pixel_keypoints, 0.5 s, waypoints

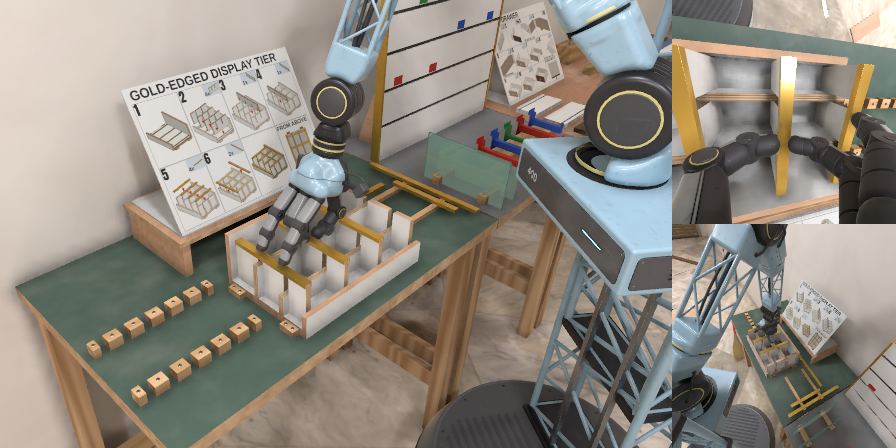R -50 28 1158, -20 90 39, -65 18 -73, 9, tips 0 -17 157, 30 96 176, 0 15 160, -30 96 176. Base. Camera 768, 3 -84 -55

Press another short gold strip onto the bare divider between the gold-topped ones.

R485442505477525502470528508t500508495i500499501m500485492r500499500 B500500500
